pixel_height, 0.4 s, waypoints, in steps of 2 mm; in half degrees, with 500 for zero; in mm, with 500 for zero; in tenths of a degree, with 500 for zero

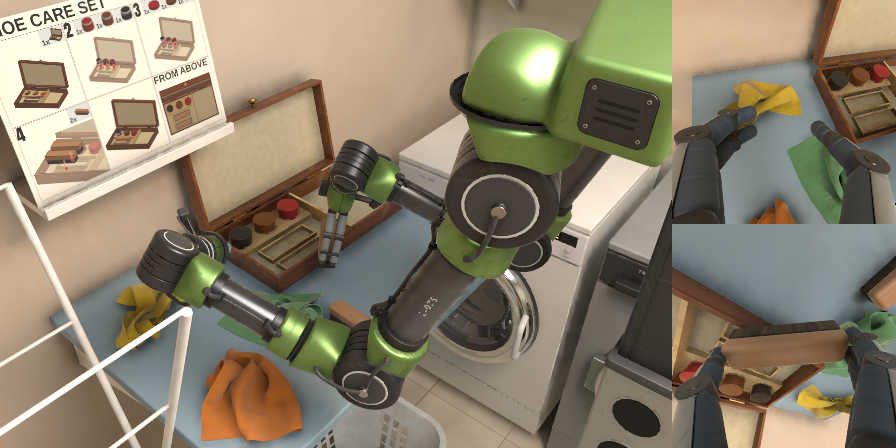R -19 832 1105, -23 97 1, -3 0 -100, 126, tips 0 -73 146, 12 73 147, -12 73 147. L -270 762 937, -34 67 66, 88 -3 48, 59, tips 0 39 146, 12 -38 146, -12 -37 146. Base. Camera 1815, 0 59 81, 100 1 0

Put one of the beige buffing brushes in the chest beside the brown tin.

R298220489500559499488t500517505i500487504m500487504 L192260527500500500499t500500500i500500500m500500500 B500500500
